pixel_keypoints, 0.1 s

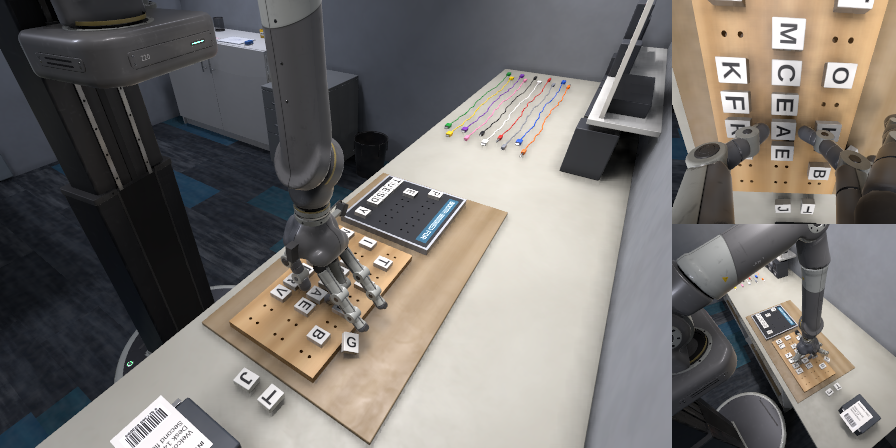R -37 126 733, 1 80 60, 81 34 -47, 38, tips 0 -32 175, 30 124 157, 0 29 178, -30 122 159. Camera 1373, -2 -80 -60

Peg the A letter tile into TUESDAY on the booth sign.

R477525500470587498491604502t500502500i500500500m500499499r500504497
